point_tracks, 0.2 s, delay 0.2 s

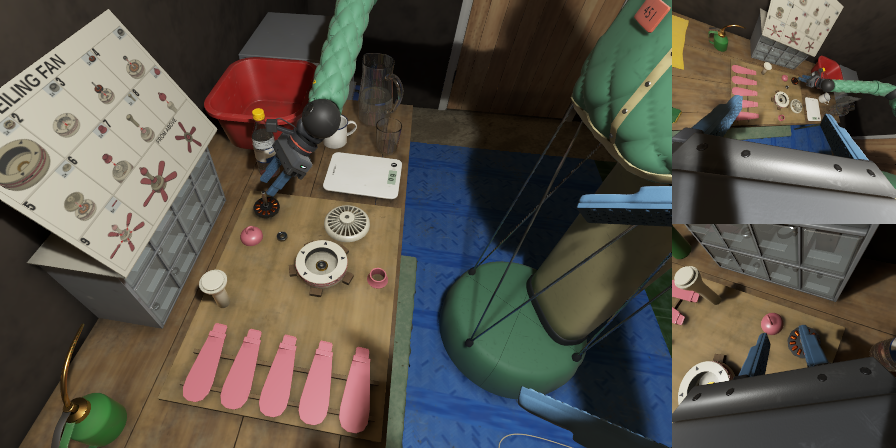R -166 -98 926, -64 67 38, -41 -71 57, 42. L 138 44 212, -56 -5 82, 42 -88 23, 110. Camera 792, -1 -64 -77
0: (297.1, 146.9, 0.880)
1: (271.9, 191.5, 0.908)
2: (264.2, 175.2, 0.943)
10: (1014.0, 390.3, 0.113)
11: (606.6, 202.0, 0.227)
12: (545.0, 415.9, 0.197)

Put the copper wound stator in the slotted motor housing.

0: (295.6, 154.1, 0.932)
1: (266.9, 193.8, 0.949)
2: (260.5, 178.1, 0.986)
10: (1013.2, 392.0, 0.113)
11: (606.1, 203.0, 0.227)
12: (544.6, 417.1, 0.197)
